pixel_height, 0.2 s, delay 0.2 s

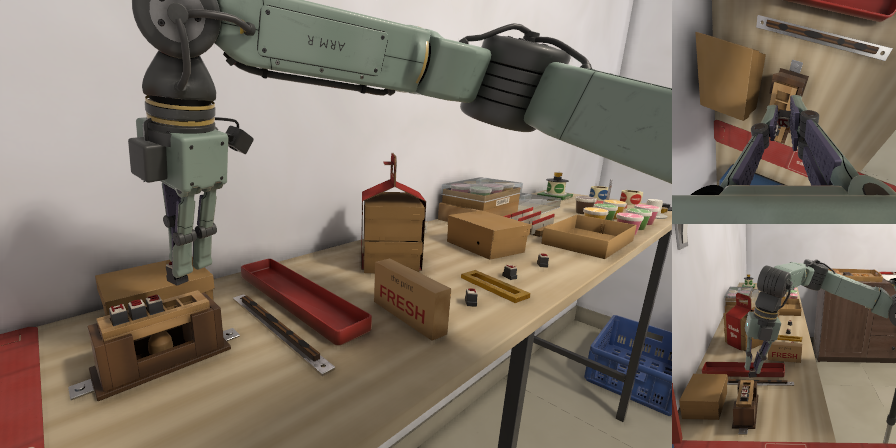R -176 152 414, -15 97 17, 78 22 -59, 15. Camera 291, 0 27 96, 100 0 0

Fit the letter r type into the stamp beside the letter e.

R177271111495525503485
